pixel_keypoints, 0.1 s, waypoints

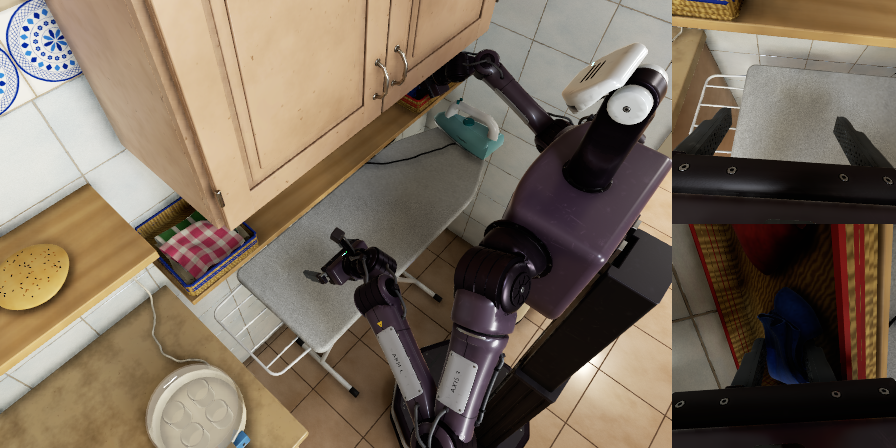R 252 -448 1514, -44 -3 90, 45 85 25, 38. L -26 86 1167, -54 -1 84, 68 -60 42, 110. Base. Camera 2140, -2 -58 -81

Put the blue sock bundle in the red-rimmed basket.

R600276500573278500581303500 L516556500 B500500500
